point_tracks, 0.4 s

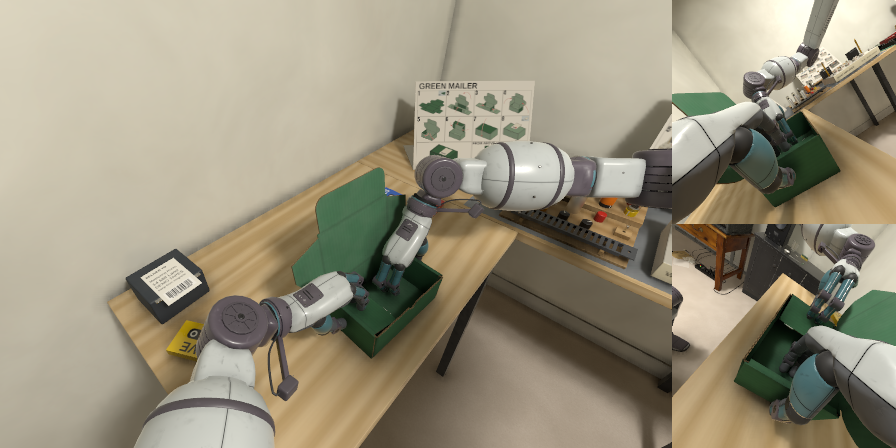R 154 129 768, 6 73 68, -73 50 -47, 51, tips 21 19 153, 30 89 154, 6 91 154. L 24 172 640, 36 43 82, -64 76 -12, 30, tips 21 -33 153, 30 -83 155, 6 -84 154. Base. Camera 615, 0 -77 -64
0: (405.3, 242.9, 0.686)
1: (410.2, 269.4, 0.785)
2: (390.9, 287.0, 0.751)
3: (0.021, 0.019, 0.153)
4: (0.030, 0.089, 0.154)
5: (0.006, 0.091, 0.154)
10: (323.3, 295.9, 0.541)
11: (339.3, 321.6, 0.637)
12: (355.7, 301.2, 0.643)
13: (0.021, -0.033, 0.153)
14: (0.030, -0.083, 0.155)
15: (0.006, -0.084, 0.154)
base: (0.000, 0.000, 0.000)

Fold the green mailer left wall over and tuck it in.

0: (404.4, 246.5, 0.690)
1: (407.9, 273.5, 0.787)
2: (392.7, 287.7, 0.761)
3: (0.022, 0.028, 0.152)
5: (0.006, 0.092, 0.154)
10: (338.9, 285.5, 0.573)
11: (338.8, 324.7, 0.652)
12: (356.5, 307.5, 0.671)
13: (0.021, -0.032, 0.154)
15: (0.006, -0.083, 0.154)
